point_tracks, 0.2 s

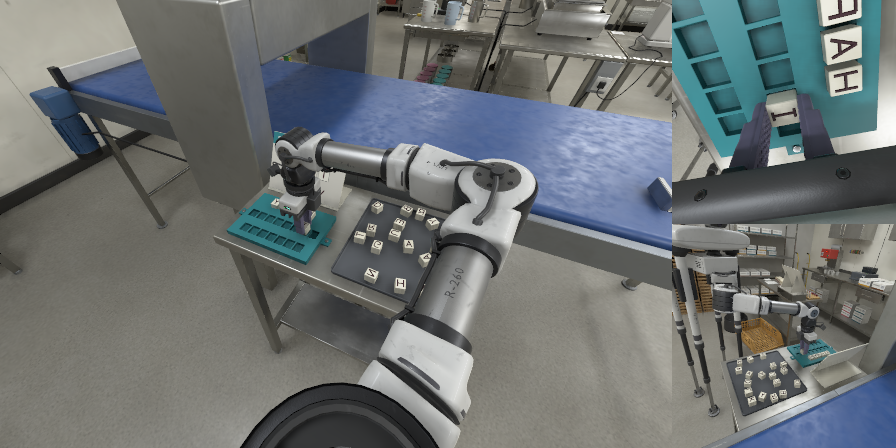R -82 3 725, -1 69 72, 43 -65 63, 25. Base. Head 2 46. Camera 559, 0 -70 -72
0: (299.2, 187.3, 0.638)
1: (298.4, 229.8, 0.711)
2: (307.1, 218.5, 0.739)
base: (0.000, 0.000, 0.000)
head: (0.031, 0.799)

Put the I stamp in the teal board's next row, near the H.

0: (299.3, 189.3, 0.642)
1: (301.0, 228.1, 0.722)
2: (304.9, 223.0, 0.735)
